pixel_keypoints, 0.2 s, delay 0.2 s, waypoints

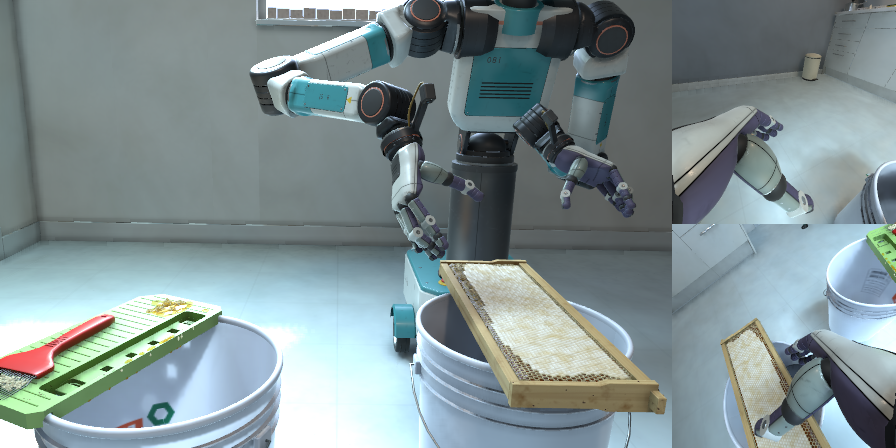R 179 -6 818, 79 61 -6, -56 67 -49, 93, tips 15 -10 122, 21 103 119, 4 105 123, -13 105 119, -28 102 98. L 496 -37 1058, -13 88 -45, -98 -6 18, 93, tips 15 10 122, 21 -103 119, 4 -105 123, -13 -106 119, -28 -102 98. Camera 705, 2 -97 -24

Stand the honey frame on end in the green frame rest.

R568440472653479465605566507t500500500 L755391500
